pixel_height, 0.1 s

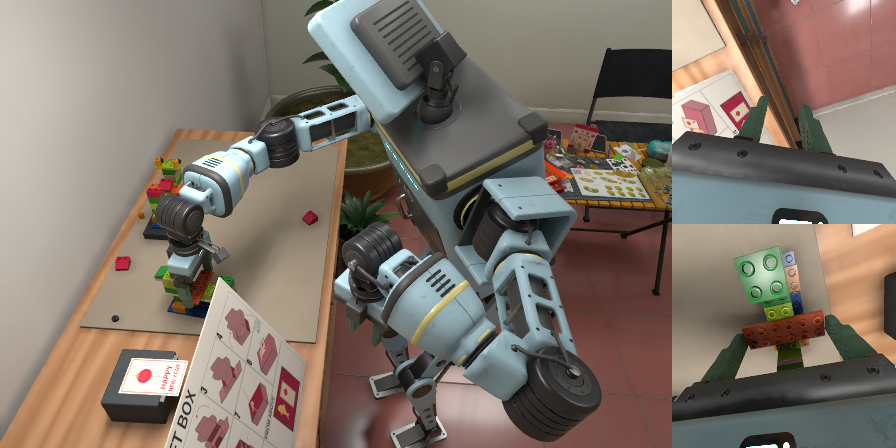R -298 872 736, 0 100 0, -21 0 -98, 99. L 63 760 534, 0 100 0, 79 0 -62, 40. Base. Camera 963, 1 68 73, 100 -1 0

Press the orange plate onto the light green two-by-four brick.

R197283090500500500511 L364331203500500500499 B500500500
